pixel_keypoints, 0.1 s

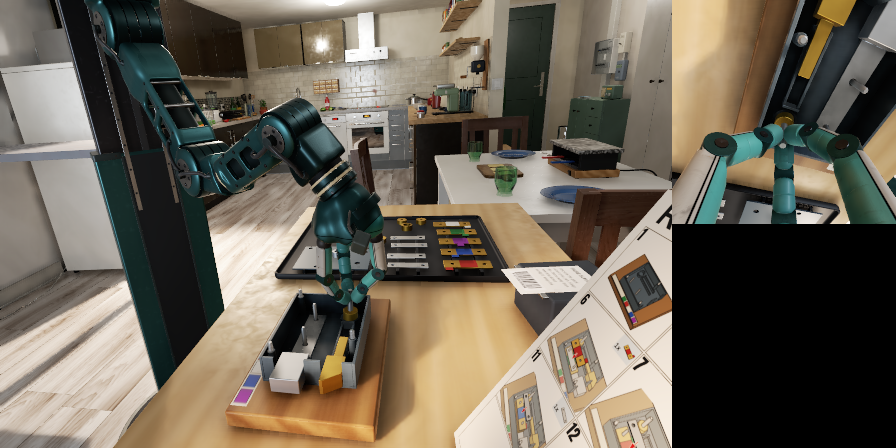R 20 98 555, 5 92 38, -93 -9 35, 3, tips 0 -10 152, 8 4 152, -9 5 153. Base. Camera 1154, -7 -94 -33

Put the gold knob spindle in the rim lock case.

R506485505518600503506598500t500508496i492495495m510492493 B500500500
